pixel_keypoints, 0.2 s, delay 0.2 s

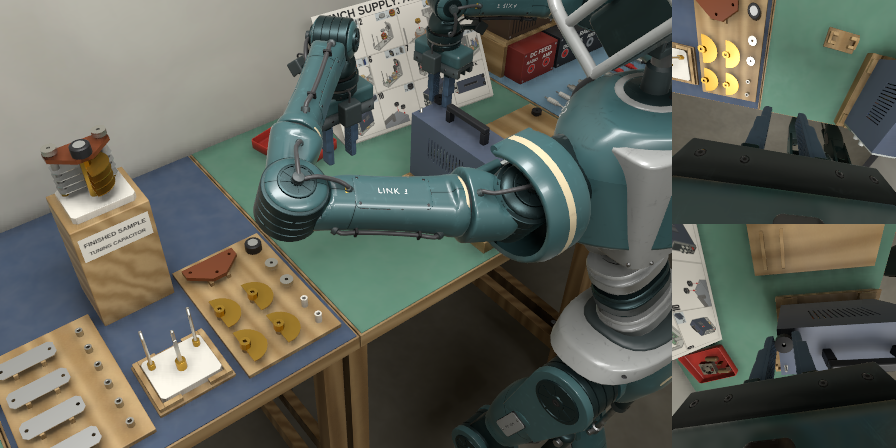R 210 -255 1479, 4 73 68, 69 47 -55, 23. L 6 -121 1225, 4 74 67, 82 -41 40, 34. Base. Camera 1001, -4 -74 -67

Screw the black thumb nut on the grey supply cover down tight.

R606230500597304500608316500
